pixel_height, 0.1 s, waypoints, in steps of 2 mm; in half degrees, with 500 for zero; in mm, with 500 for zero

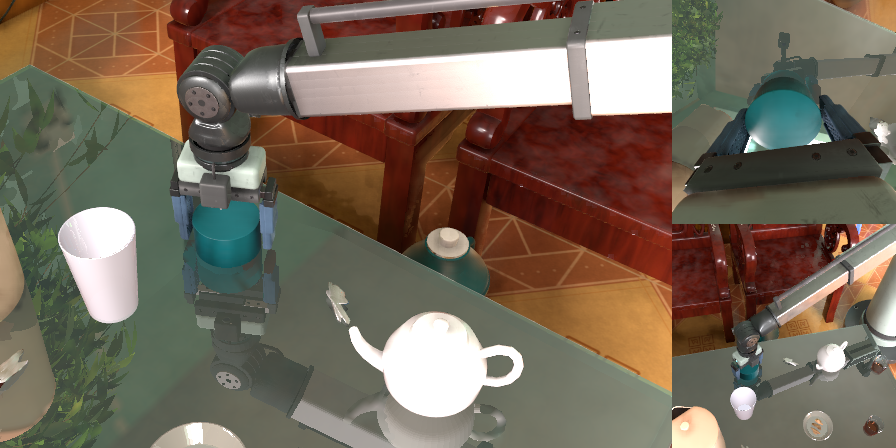R -114 742 767, 0 100 0, 99 0 -14, 94. Camera 1225, 2 69 73, 100 -3 0

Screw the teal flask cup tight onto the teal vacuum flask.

R227230241500500500460
